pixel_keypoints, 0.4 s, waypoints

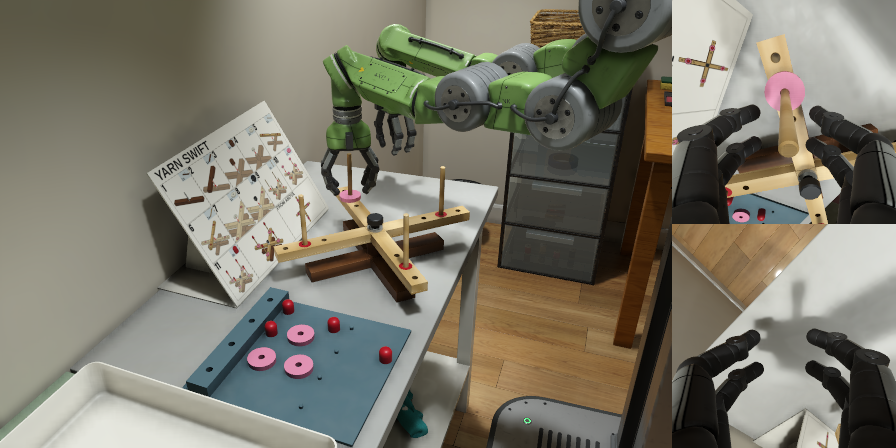R 150 -203 1542, 5 87 49, 41 43 -80, 45, tips 19 -30 147, 18 30 147, -18 30 146, -18 -30 146. L 31 -85 1312, 5 87 50, 100 -6 1, 47, tips 19 32 147, 18 -31 147, -18 -32 147, -18 32 147. Base. Camera 703, -5 -87 -49

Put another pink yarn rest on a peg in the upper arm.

R557313499550373501565388497i500500500m500500500r500499500 L510392381530471396496484376t500500500i500500500m500499500r500501500 B500500500
